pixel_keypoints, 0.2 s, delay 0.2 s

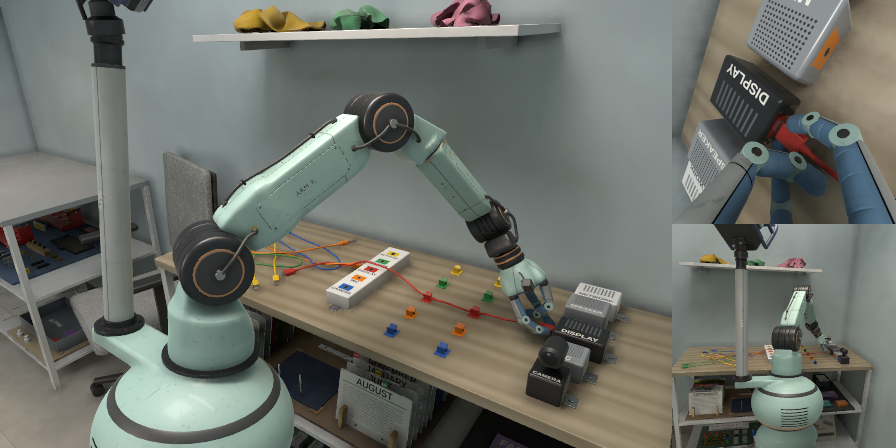R 447 213 1009, 49 87 -5, -62 39 68, 24, tips 0 28 102, 16 2 145, -15 3 144. Base. Camera 622, -3 -93 -37

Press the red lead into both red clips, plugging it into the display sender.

R682577500717649505704654495t500500500i477494488m521494489
